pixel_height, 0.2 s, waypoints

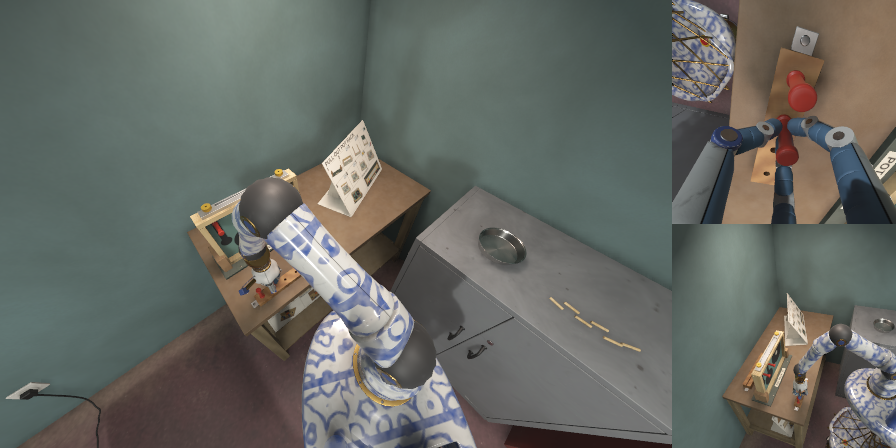R -235 786 345, 0 100 0, -44 0 90, 8, tips 0 -11 146, 11 7 146, -11 6 146. Base. Camera 835, 0 78 63, 100 0 0

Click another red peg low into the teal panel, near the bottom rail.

R271283054500500500514t500524484i471482476m529484476 B500500500
